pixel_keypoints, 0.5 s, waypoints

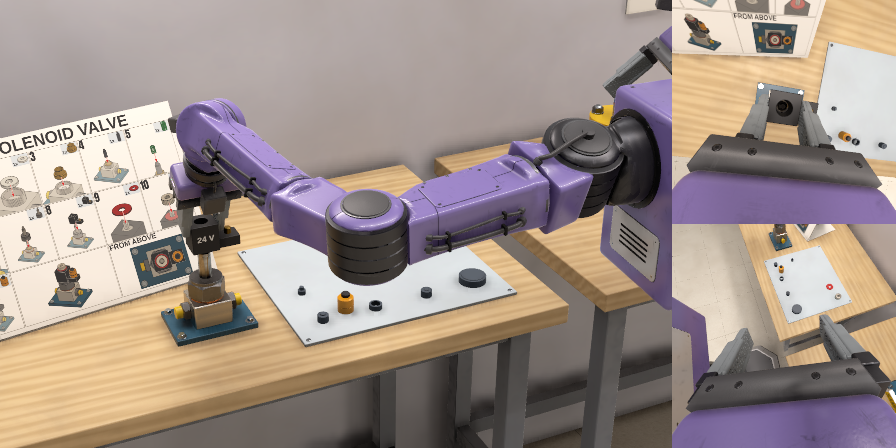R 430 -179 1652, -73 63 27, -19 -57 80, 94. L -201 -3 1671, -16 60 79, 92 -20 33, 42. Base. Camera 1782, -2 -89 -46

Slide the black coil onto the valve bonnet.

R852237500 L373433504384502503350513504 B500500500
